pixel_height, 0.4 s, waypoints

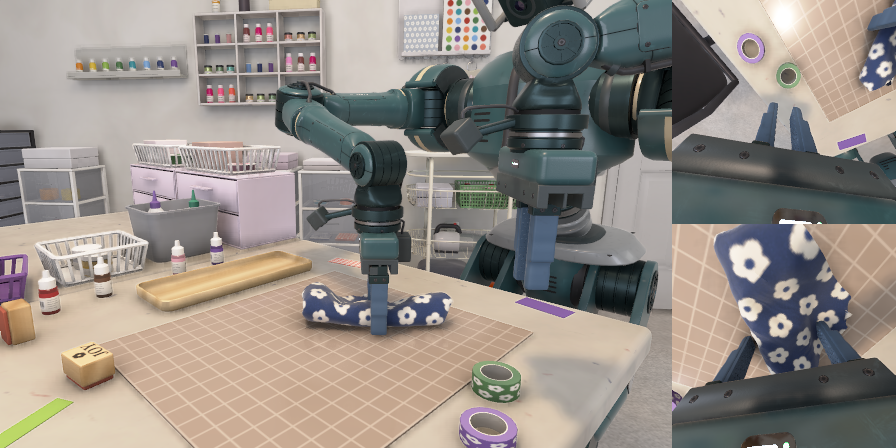R 56 255 602, 0 100 0, 3 0 100, 84. L 192 140 426, -1 100 0, 4 0 100, 18. Base. Camera 271, 0 21 98, 100 1 0

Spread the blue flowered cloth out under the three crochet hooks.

R376310017500501499460 L530271131500500500499 B500500500
